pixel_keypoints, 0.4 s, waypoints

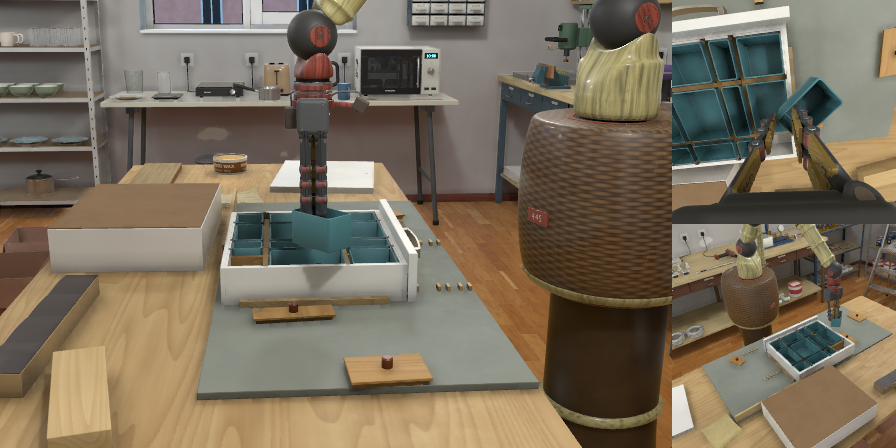R -38 -38 1340, 0 97 25, 1 25 -97, 25. Base. Camera 509, 0 -96 -27

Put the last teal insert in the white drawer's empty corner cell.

R437364534440462524435466544 B500500500
